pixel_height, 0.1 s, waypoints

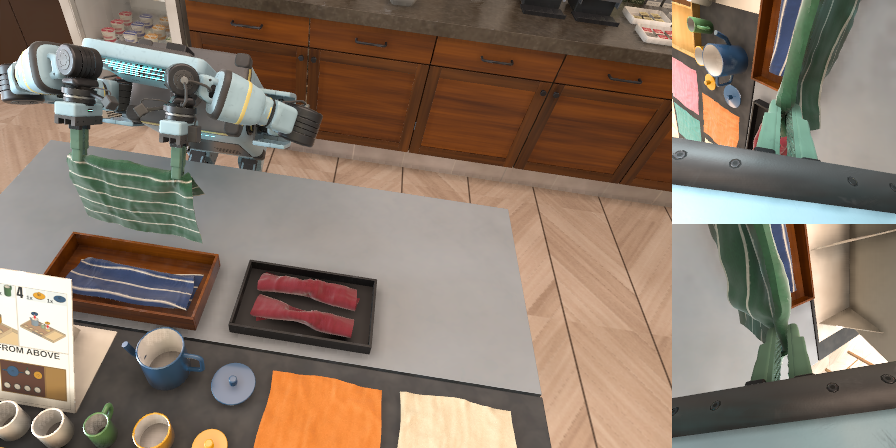R -535 729 853, -7 85 -53, -10 -53 -84, 9. L -303 733 818, -6 86 -51, 10 52 85, 8. Base. Camera 1010, 6 73 68, 100 -9 0

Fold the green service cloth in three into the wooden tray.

R078155280500500500496 L177172276500500500498 B506520500
